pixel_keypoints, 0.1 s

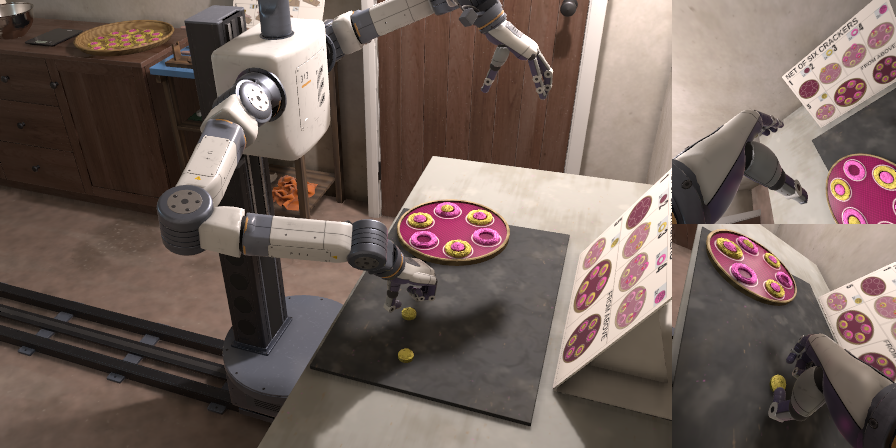R 147 159 1322, 6 84 54, 85 -33 42, 26, tips 17 18 106, 16 75 107, 6 43 74, -10 40 66, -21 39 59. L 369 -278 1377, 6 84 54, -92 -16 35, 96, tips 15 12 123, 21 -106 124, 4 -106 125, -13 -107 122, -28 -104 102. Base. Camera 894, -6 -84 -54

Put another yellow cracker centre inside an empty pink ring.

R571549497561630496581615498t500500500i500500500m500500499r500500500l500500500 L681213500 B500500500
